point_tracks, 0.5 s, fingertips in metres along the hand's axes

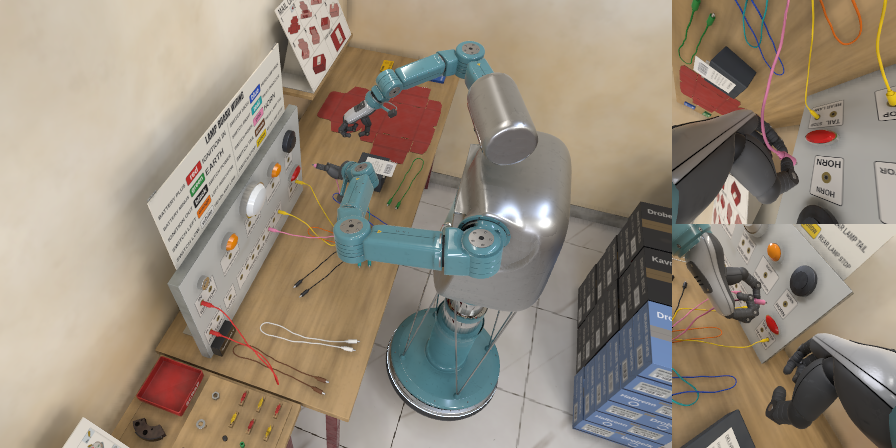R 64 -297 1656, -1 64 77, -100 7 -7, 13, tips 17 27 106, 18 66 108, 6 44 74. L -60 -190 1576, -90 -33 30, -32 3 -95, 1, tips 18 -35 106, 19 -57 108, 7 -45 63. Base. Camera 1329, 0 -64 -77
0: (355.0, 107.2, 1.564)
1: (358.4, 135.9, 1.657)
2: (348.9, 136.4, 1.655)
3 thumb: (0.017, 0.027, 0.106)
4 index: (0.018, 0.066, 0.108)
5 middle: (0.006, 0.044, 0.074)
10: (349.9, 175.5, 1.540)
11: (315.3, 164.3, 1.566)
12: (317.6, 164.9, 1.585)
13 thumb: (0.018, -0.035, 0.106)
14 index: (0.019, -0.057, 0.108)
15 middle: (0.007, -0.045, 0.063)
base: (0.000, 0.000, 0.000)

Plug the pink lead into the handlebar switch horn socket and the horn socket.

0: (355.0, 107.1, 1.564)
1: (358.3, 135.9, 1.657)
2: (348.9, 136.5, 1.655)
4 index: (0.018, 0.067, 0.107)
5 middle: (0.006, 0.043, 0.073)
10: (332.2, 167.6, 1.556)
11: (296.7, 159.9, 1.576)
12: (298.8, 160.4, 1.595)
13 thumb: (0.020, -0.052, 0.096)
14 index: (0.022, -0.038, 0.096)
